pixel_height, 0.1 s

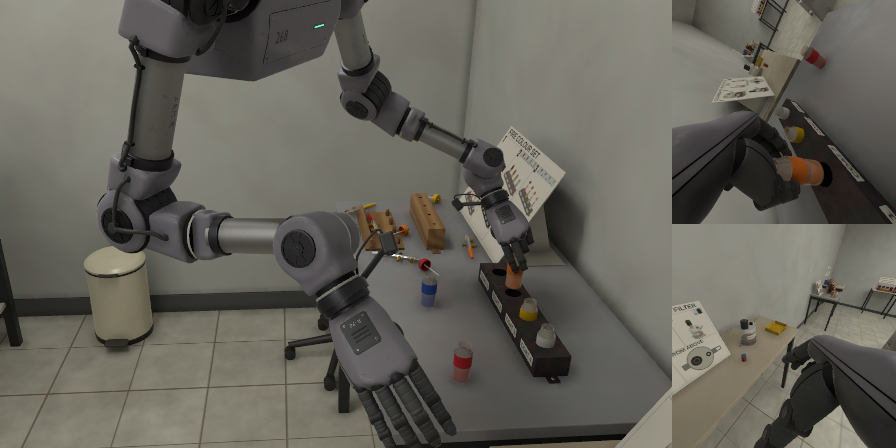R 106 509 620, 45 88 13, 27 0 -96, 96, tips 15 -12 123, 26 105 124, 5 106 125, -16 106 122, -40 102 103. L 417 697 1321, 42 91 3, -6 0 100, 29, tips 15 -23 124, 22 -67 126, 5 -67 125, -12 -43 56, -28 -40 51. Base. Camera 826, 1 42 91, 100 -1 0

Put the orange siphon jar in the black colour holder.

Rt500500500i500500500r500500500 L515267115501498500485t501488498i499507498m500505498r500500500l500500500 B500500500
